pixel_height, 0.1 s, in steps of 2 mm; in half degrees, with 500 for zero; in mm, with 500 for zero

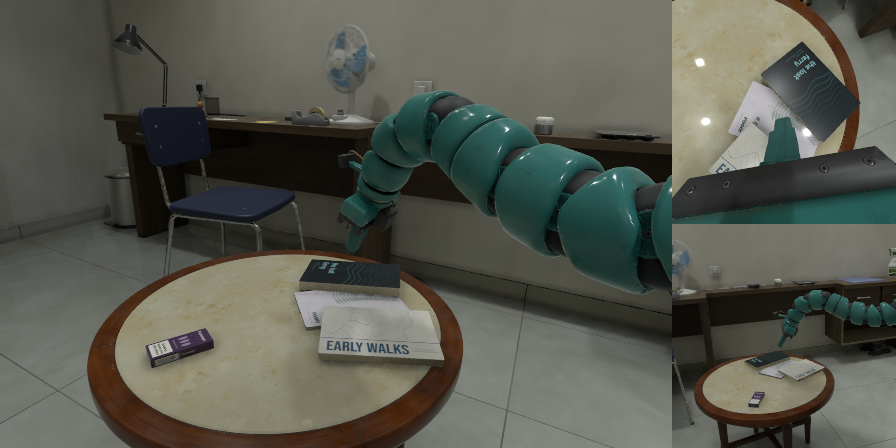R 39 256 684, -24 88 42, 62 -19 76, 0. Camera 852, 1 30 95, 100 -3 0

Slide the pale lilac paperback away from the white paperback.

R352252289500500500500
